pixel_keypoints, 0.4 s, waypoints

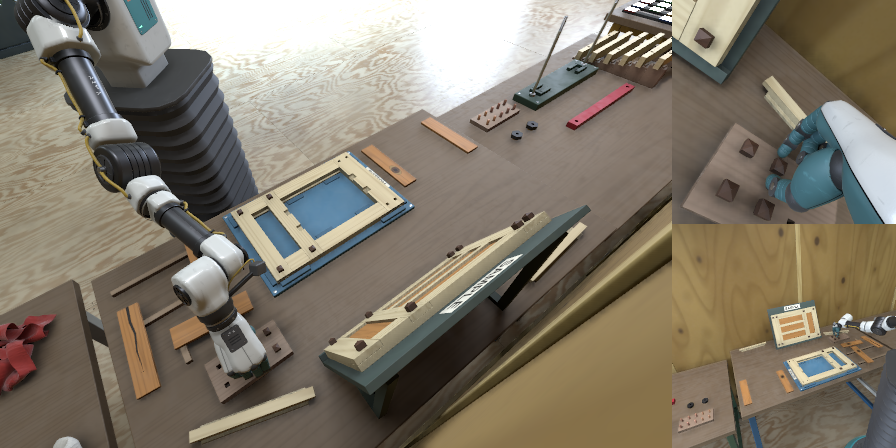R -158 281 689, 6 61 79, 58 62 -53, 11, tips 15 29 124, 15 65 125, 6 44 74, -10 40 66, -22 39 60. Base. Camera 1560, -6 -61 -79

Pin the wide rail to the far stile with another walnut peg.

R407671500420692498425707503t500500500i500500501m500500499r500500499l500500500
